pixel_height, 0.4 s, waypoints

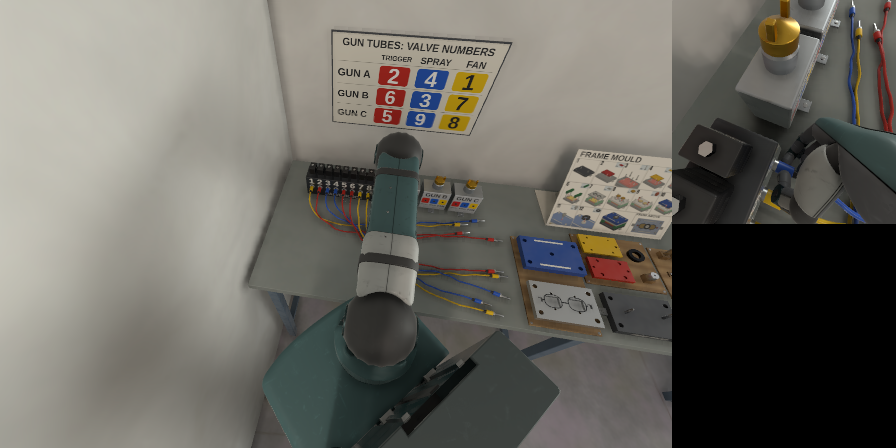R 158 910 773, -49 70 53, 75 65 -16, 0, tips 15 37 105, 18 58 108, 7 45 63. Base. Head -37 55. Camera 953, 0 82 57, 100 0 0

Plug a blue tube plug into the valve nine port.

R374195045501499499501t507526481i507472478m500500500 B500500500
